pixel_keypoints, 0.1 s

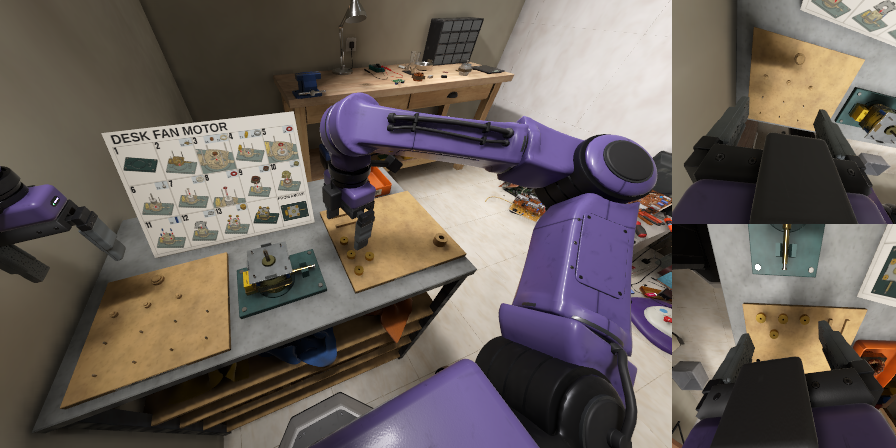R 21 6 475, -1 69 72, -55 -61 58, 94. L -415 58 360, 0 70 72, 92 -28 27, 94. Base. Head -23 46. Camera 477, 0 -70 -72

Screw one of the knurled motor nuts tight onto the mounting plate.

R519461597531546588501500573 L162468502 B500500500
